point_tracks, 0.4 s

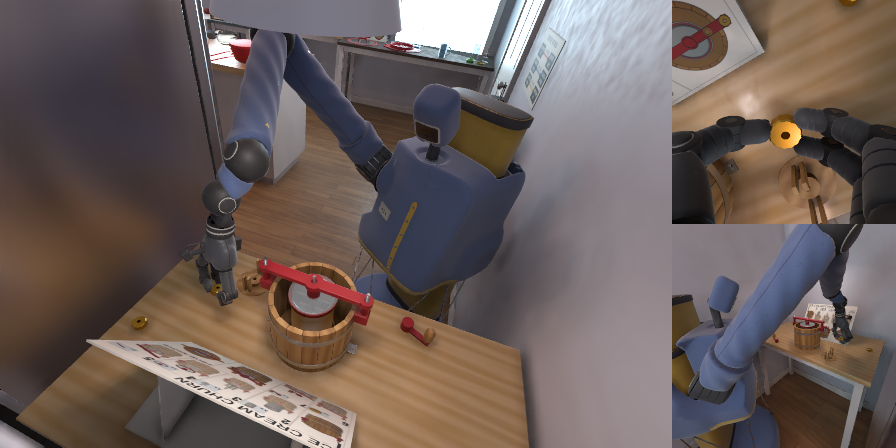R -293 169 774, -21 85 48, -62 -50 60, 20, tips 0 -23 158, 15 18 160, -15 21 160. Base. Camera 738, 8 -76 -65
0: (218.3, 252.5, 0.716)
1: (219.8, 296.8, 0.762)
2: (213.3, 286.6, 0.786)
3: (0.000, -0.023, 0.158)
4: (0.015, 0.018, 0.160)
5: (-0.015, 0.021, 0.160)
base: (0.000, 0.000, 0.000)

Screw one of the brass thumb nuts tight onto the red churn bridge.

0: (221.1, 225.0, 0.683)
1: (215.4, 274.0, 0.718)
2: (208.7, 268.6, 0.729)
3: (0.000, -0.012, 0.152)
4: (0.015, 0.007, 0.155)
5: (-0.015, 0.010, 0.155)
